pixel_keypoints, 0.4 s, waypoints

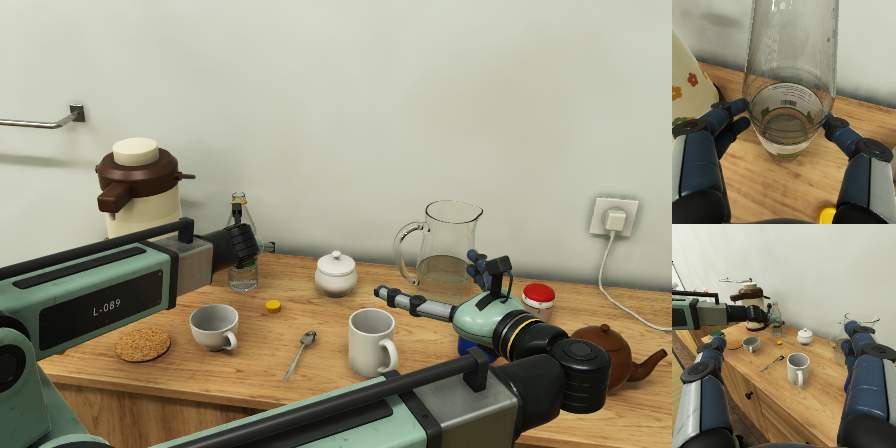R 128 72 886, -50 -35 80, 87 -23 44, 126, tips 0 -75 146, 12 74 147, -12 74 147. L -198 52 1387, -13 7 99, 99 -2 13, 76, tips 0 47 146, 12 -46 147, -12 -46 147. Camera 779, 2 -89 -46

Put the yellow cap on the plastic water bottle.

L402517460428522464377522463t500500500i500500500m500500500
